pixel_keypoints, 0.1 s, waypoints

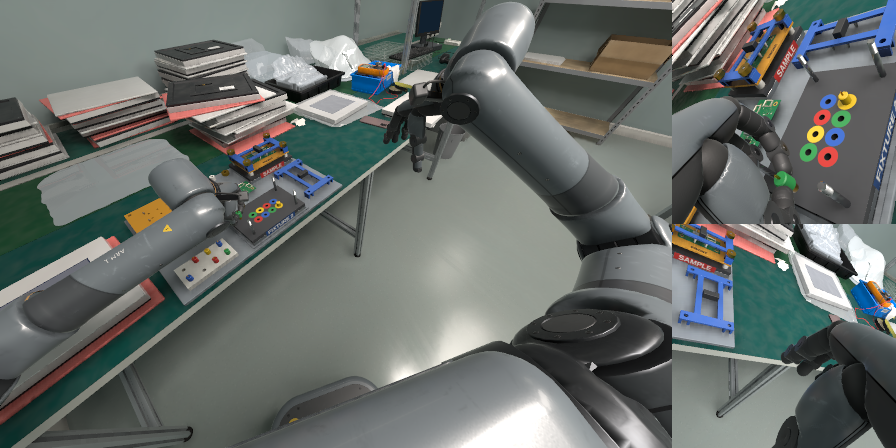R 147 -160 488, 0 66 75, -29 -72 63, 96, tips 17 -13 122, 29 106 123, 6 107 125, -18 107 121. L -259 -22 594, -1 64 77, 15 76 -63, 1, tips 17 -32 107, 25 -56 109, 6 -44 65, -13 -41 58. Base. Camera 527, 0 -66 -75

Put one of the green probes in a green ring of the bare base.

R581298501580411501554370501 L409410575421466569422461560t501494498i500505497m500499500r500500500 B500500500
